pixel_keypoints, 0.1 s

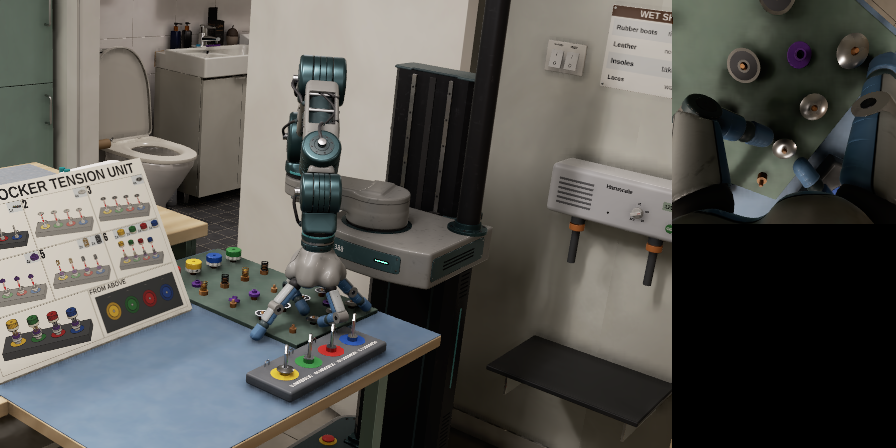R -43 191 1748, -6 94 33, 60 30 -74, 38, tips 0 -28 127, 124 0 138, 0 28 127, -124 0 138. Base. Camera 722, 9 -95 -31

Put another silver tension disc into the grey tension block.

R479562500468644499484660501t500503500i500500500m500498500r500500500 B500500500
